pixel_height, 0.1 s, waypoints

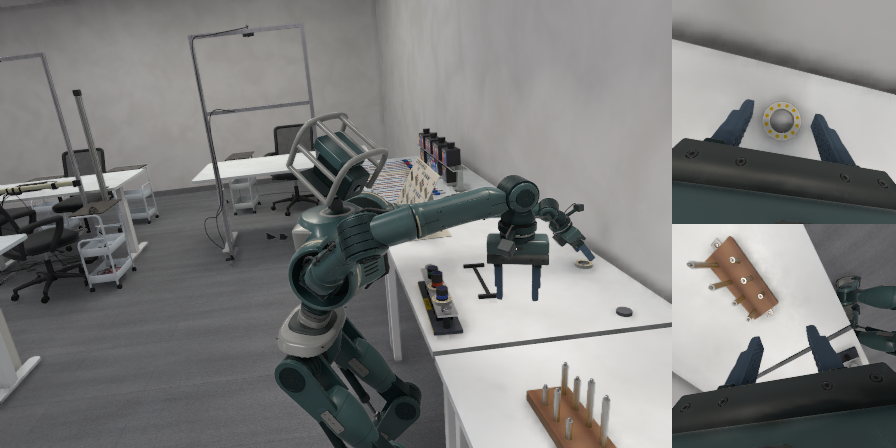R 314 479 873, 1 100 1, -95 1 32, 55. L 763 698 1507, 60 80 4, 6 0 -100, 73. Base. Camera 747, -3 32 95, 99 11 0

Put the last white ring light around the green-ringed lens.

L583258025500500500500 B500500500
